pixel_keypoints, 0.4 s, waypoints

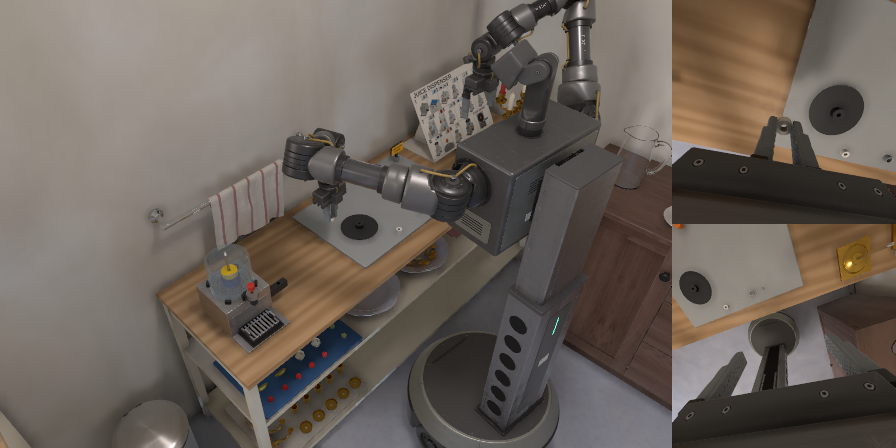R 456 -371 1777, 4 75 66, 79 -43 44, 110. L -17 -28 1834, 4 75 66, 69 -50 53, 20. Base. Camera 2094, -4 -75 -66

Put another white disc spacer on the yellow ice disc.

R645275500 L456453439462493442457502442 B500500500
